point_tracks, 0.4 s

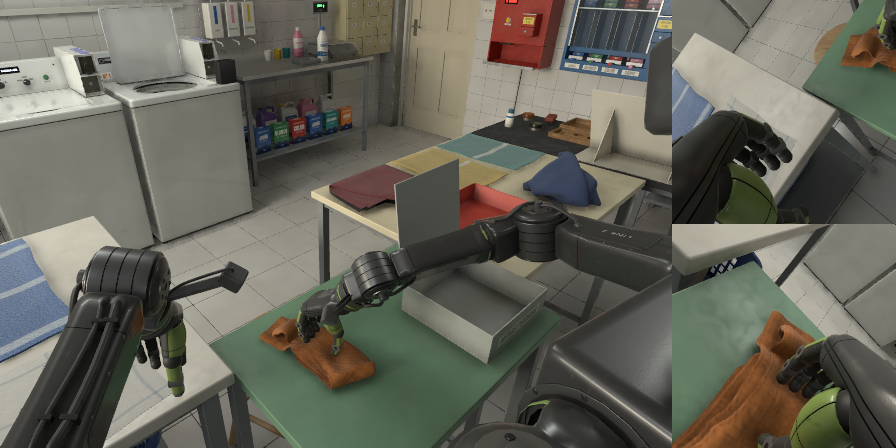R -29 231 869, 0 88 48, -81 -28 51, 50, tips 15 14 125, 21 79 126, 4 79 125, -12 79 122, -27 82 109. L -215 199 602, 4 93 37, 34 34 -88, 44, tips 15 -17 125, 21 -76 126, 4 -76 125, -13 -77 122, -28 -78 109. Base. Camera 1468, 0 -87 -49
0: (318.8, 292.2, 0.811)
1: (334.6, 348.9, 0.851)
2: (306.2, 334.1, 0.887)
3: (0.015, 0.014, 0.125)
4: (0.021, 0.079, 0.126)
5: (0.004, 0.079, 0.125)
6: (-0.012, 0.079, 0.122)
7: (-0.027, 0.082, 0.109)
10: (159.4, 293.2, 0.557)
11: (176.5, 385.7, 0.574)
12: (175.4, 355.8, 0.630)
13: (0.015, -0.017, 0.125)
14: (0.021, -0.076, 0.126)
15: (0.004, -0.076, 0.125)
16: (-0.013, -0.077, 0.122)
17: (-0.028, -0.078, 0.109)
base: (0.000, 0.000, 0.000)

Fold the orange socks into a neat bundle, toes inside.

0: (318.9, 293.7, 0.813)
1: (333.0, 349.2, 0.855)
2: (308.5, 336.5, 0.886)
3: (0.015, 0.019, 0.125)
4: (0.021, 0.074, 0.125)
5: (0.004, 0.074, 0.125)
6: (-0.012, 0.074, 0.122)
7: (-0.027, 0.076, 0.109)
10: (159.2, 293.3, 0.557)
11: (176.4, 385.7, 0.574)
12: (175.3, 355.8, 0.630)
15: (0.004, -0.077, 0.125)
17: (-0.028, -0.079, 0.109)
